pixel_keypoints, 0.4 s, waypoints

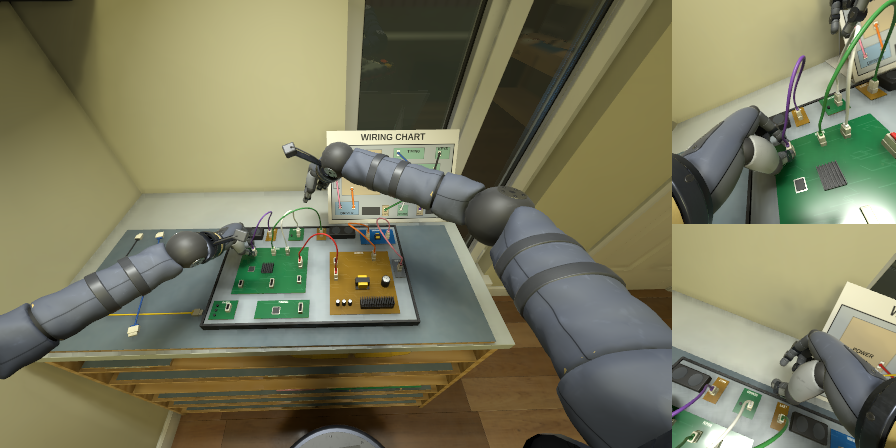R -84 -86 732, -38 65 66, -2 -72 70, 13, tips 16 27 124, 15 66 125, 6 43 74, -10 40 66, -22 39 60. L -239 72 718, 28 55 78, 12 79 -60, 0, tips 16 -36 124, 16 -57 126, 7 -45 62, -10 -43 56, -22 -42 51. Base. Camera 626, 0 -70 -71

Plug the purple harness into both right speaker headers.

R484403503470460498470448507t500497500i500503500m500500499r500500500l500500500 L389502504415542503415533503t502481492i504520491m500500501r500500500l500500500
